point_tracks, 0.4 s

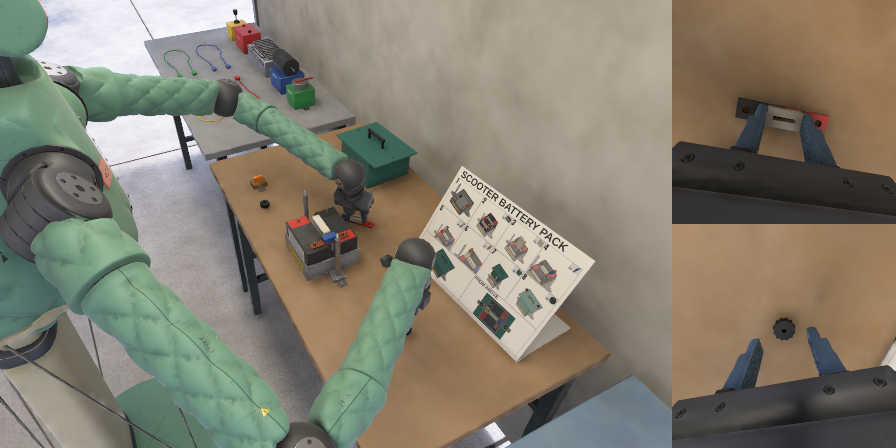R 173 229 1196, 1 75 66, 62 -52 59, 54. L 66 -23 1541, 14 55 82, 90 27 -33, 39. Base. Camera 1018, -1 -75 -66
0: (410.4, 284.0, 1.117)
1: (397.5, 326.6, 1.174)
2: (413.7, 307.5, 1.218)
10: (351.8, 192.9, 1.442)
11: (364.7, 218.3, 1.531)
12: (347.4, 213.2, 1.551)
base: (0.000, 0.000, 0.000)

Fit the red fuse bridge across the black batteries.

10: (351.5, 186.9, 1.428)
11: (359.4, 211.6, 1.523)
12: (353.3, 209.5, 1.531)
